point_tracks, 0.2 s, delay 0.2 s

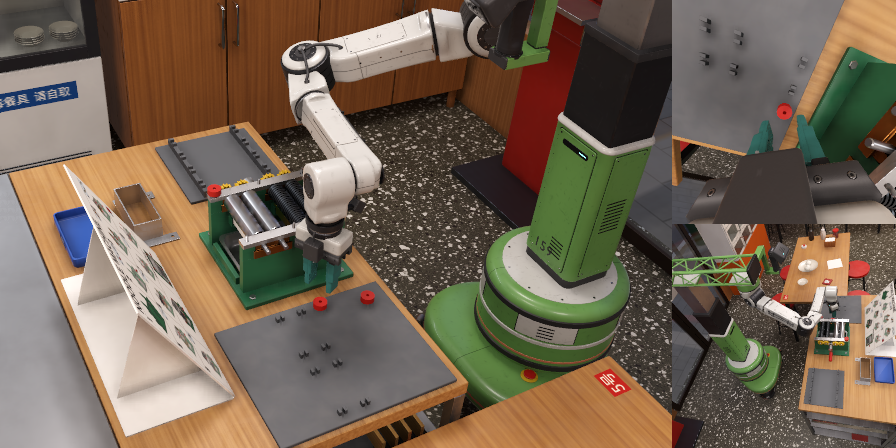R -28 105 1578, -6 79 61, -85 -36 39, 36. Base. Camera 1953, 6 -79 -61
0: (323.4, 228.5, 1.505)
1: (333.0, 284.5, 1.567)
2: (307.8, 273.0, 1.589)
base: (0.000, 0.000, 0.000)

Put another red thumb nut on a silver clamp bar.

0: (323.0, 231.5, 1.510)
1: (332.4, 287.2, 1.572)
2: (307.3, 275.7, 1.594)
